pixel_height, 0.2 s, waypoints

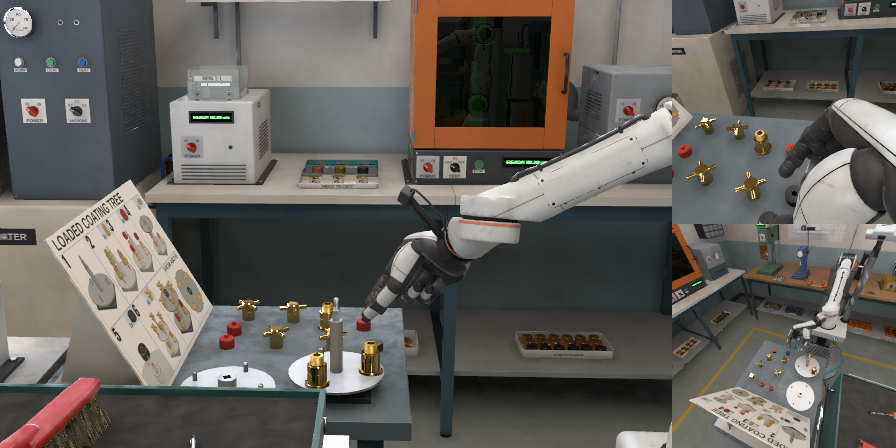R 60 485 1289, -62 78 8, 13 1 99, 26, tips 22 33 176, 21 100 178, 9 61 105, -14 58 94, -30 56 84. Base. Camera 588, 0 26 97, 100 0 0

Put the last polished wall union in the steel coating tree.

R366296096501499501499t500500500i500499500m500500500r500500499l500499500 B500500500
